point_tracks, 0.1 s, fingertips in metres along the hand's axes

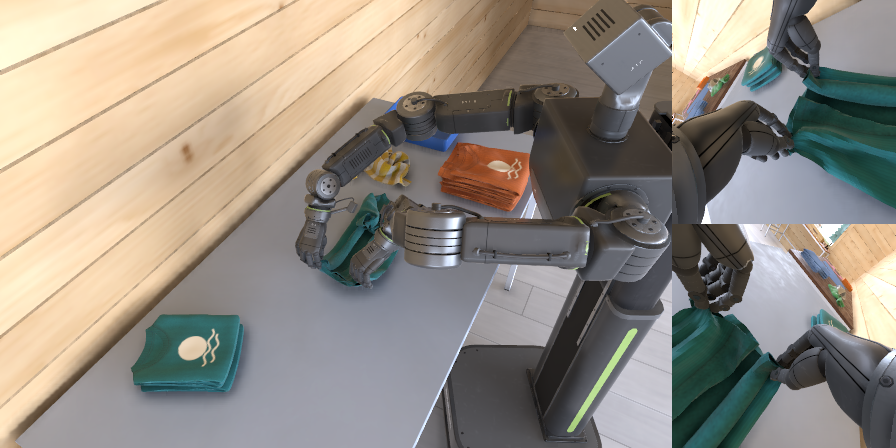R -46 99 1211, 5 73 68, -35 65 -67, 0, tips 14 32 105, 19 44 106, 6 41 106, -11 38 102, -24 40 92. L 70 130 1171, 5 73 68, 91 -32 27, 0, tips 15 -43 104, 17 -54 105, 4 -37 105, -11 -40 102, -23 -42 92. Base. Camera 981, -5 -73 -68
0: (313.0, 227.8, 1.129)
1: (318.3, 259.7, 1.218)
2: (315.2, 265.3, 1.204)
3 thumb: (0.014, 0.032, 0.105)
4 index: (0.019, 0.044, 0.106)
5 middle: (0.006, 0.041, 0.106)
6 ring: (-0.011, 0.038, 0.102)
7 little: (-0.024, 0.040, 0.092)
10: (363.4, 241.8, 1.089)
11: (367.5, 275.2, 1.174)
12: (360.1, 278.0, 1.168)
13 thumb: (0.015, -0.043, 0.104)
14 index: (0.017, -0.054, 0.105)
15 middle: (0.004, -0.037, 0.105)
16 ring: (-0.011, -0.040, 0.102)
17 little: (-0.023, -0.042, 0.092)
base: (0.000, 0.000, 0.000)

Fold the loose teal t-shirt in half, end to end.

0: (314.6, 217.6, 1.125)
1: (319.8, 250.4, 1.213)
2: (316.8, 255.9, 1.200)
3 thumb: (0.017, 0.065, 0.087)
4 index: (0.015, 0.023, 0.096)
5 middle: (0.004, 0.032, 0.101)
6 ring: (-0.011, 0.039, 0.102)
7 little: (-0.023, 0.040, 0.092)
10: (365.2, 231.3, 1.083)
11: (369.3, 265.6, 1.168)
12: (361.9, 268.4, 1.162)
13 thumb: (0.018, -0.071, 0.087)
14 index: (0.017, -0.039, 0.099)
15 middle: (0.005, -0.029, 0.100)
16 ring: (-0.011, -0.041, 0.102)
base: (0.000, 0.000, 0.001)
